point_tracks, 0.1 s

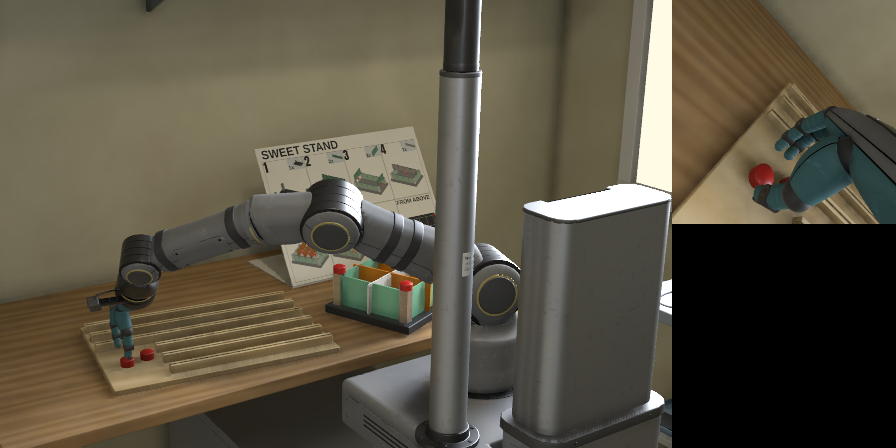R -356 205 1667, 0 95 30, -42 -28 86, 40, tips 13 14 105, 18 66 106, 4 66 106. Base. Camera 1597, 0 -95 -30
0: (118.8, 278.4, 1.630)
1: (127.6, 352.1, 1.641)
2: (119.2, 338.4, 1.693)
3: (0.013, 0.014, 0.105)
4: (0.018, 0.066, 0.106)
5: (0.004, 0.066, 0.106)
base: (0.000, 0.000, 0.000)

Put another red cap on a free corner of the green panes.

0: (119.3, 281.9, 1.634)
1: (127.7, 354.9, 1.646)
2: (119.9, 342.2, 1.694)
3: (0.013, 0.017, 0.105)
4: (0.018, 0.062, 0.106)
5: (0.004, 0.063, 0.106)
